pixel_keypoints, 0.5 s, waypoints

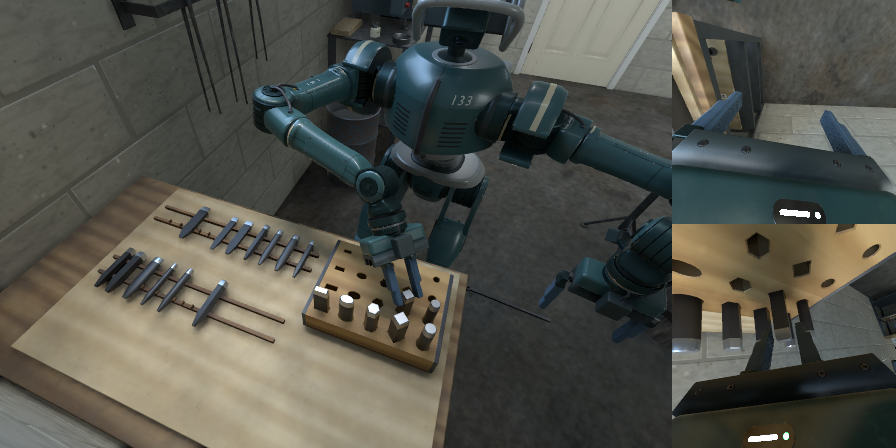R 131 129 613, 27 96 9, 91 -29 29, 32. L 439 168 599, -1 67 74, 85 40 -35, 110. Base. Camera 664, 1 -67 -74

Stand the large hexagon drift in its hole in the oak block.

R539479466544584461572571433 L785583500 B500500500
